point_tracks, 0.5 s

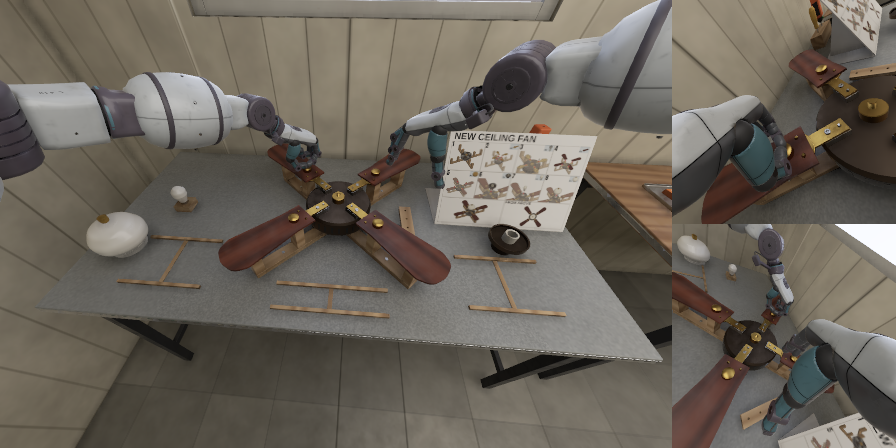R 191 -137 587, -1 66 75, -66 -56 49, 118, tips 21 -13 152, 33 123 156, 9 128 154. L -100 -194 824, 4 64 77, -76 52 -39, 0, tips 24 -48 129, 29 -64 131, 9 -55 82. Base. Camera 620, 0 -67 -75
0: (427.9, 118.5, 0.497)
1: (438.1, 180.5, 0.553)
2: (391.3, 154.9, 0.621)
3: (0.021, -0.013, 0.152)
4: (0.033, 0.123, 0.156)
5: (0.009, 0.128, 0.154)
10: (300.5, 134.1, 0.732)
11: (303.4, 167.7, 0.820)
12: (308.1, 165.2, 0.828)
13: (0.024, -0.048, 0.129)
14: (0.029, -0.064, 0.131)
15: (0.009, -0.055, 0.082)
base: (0.000, 0.000, 0.000)

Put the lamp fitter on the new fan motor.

0: (455.9, 135.6, 0.519)
1: (459.2, 187.2, 0.590)
2: (417.5, 172.9, 0.627)
3: (0.022, 0.002, 0.153)
4: (0.034, 0.107, 0.154)
5: (0.009, 0.107, 0.154)
10: (294.8, 121.1, 0.675)
11: (296.1, 160.0, 0.758)
12: (304.8, 155.2, 0.774)
13: (0.024, -0.032, 0.133)
14: (0.026, -0.083, 0.135)
15: (0.009, -0.054, 0.093)
